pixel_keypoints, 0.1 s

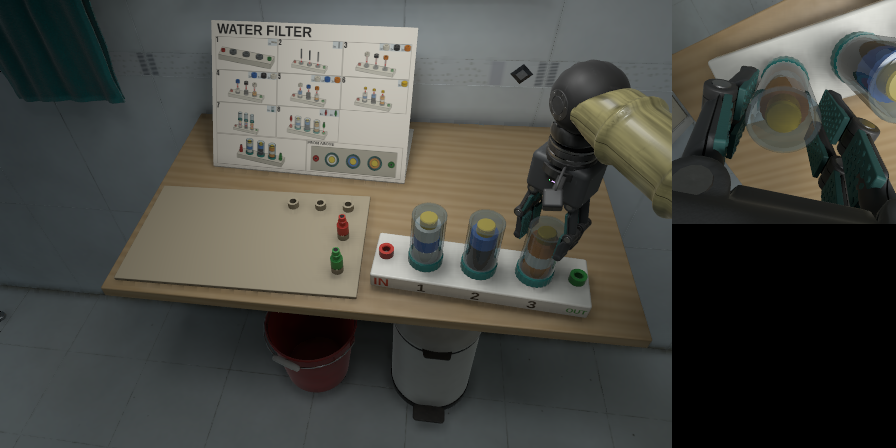R 317 12 781, 7 70 71, -67 -49 56, 52. Base. Camera 722, -6 -70 -72

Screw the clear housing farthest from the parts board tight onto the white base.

R729421502722535498697490506 B500500500
